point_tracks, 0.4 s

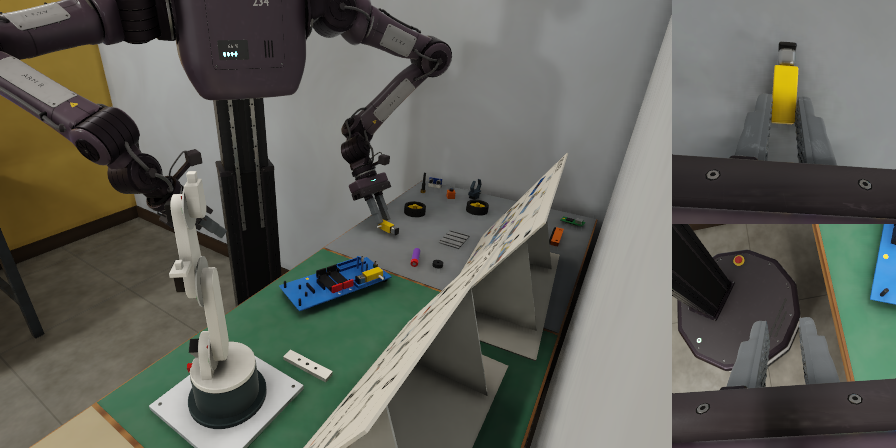R -254 10 861, 42 46 78, 75 31 -59, 23. L 131 -17 1154, 36 93 -3, -78 29 -56, 18. Base. Camera 546, 0 -89 -45
0: (172.4, 199.1, 0.768)
1: (208.4, 224.8, 0.874)
2: (220.2, 231.2, 0.849)
10: (365.8, 177.5, 1.157)
11: (376.5, 218.9, 1.143)
12: (386.1, 215.2, 1.164)
base: (0.000, 0.000, 0.000)

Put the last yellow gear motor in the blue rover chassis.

0: (172.4, 199.0, 0.768)
1: (208.3, 224.7, 0.874)
2: (220.1, 231.1, 0.849)
10: (370.4, 167.4, 1.104)
11: (373.7, 212.0, 1.103)
12: (383.4, 210.1, 1.111)
